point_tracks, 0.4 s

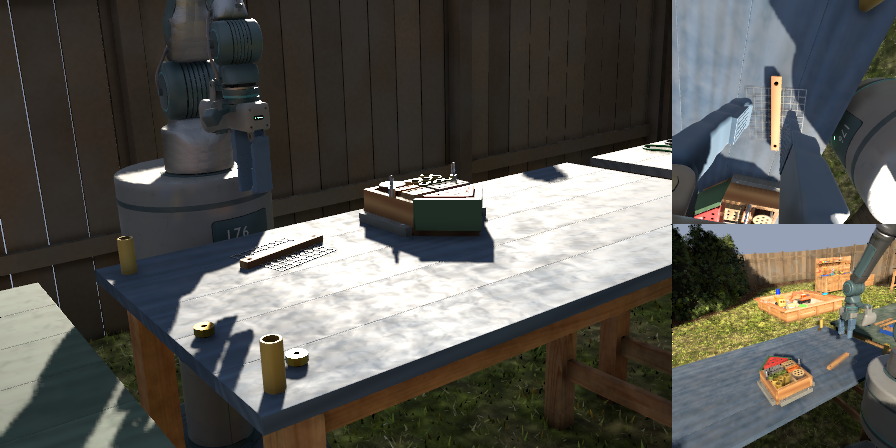R -156 -72 1322, 6 96 28, -55 -20 81, 40. Base. Camera 1191, -5 -96 -28
0: (242.0, 116.4, 1.289)
1: (256.1, 185.8, 1.298)
2: (240.9, 180.5, 1.347)
base: (0.000, 0.000, 0.000)

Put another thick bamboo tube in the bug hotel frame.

0: (172.0, 122.6, 1.270)
1: (185.7, 193.1, 1.279)
2: (172.8, 187.4, 1.328)
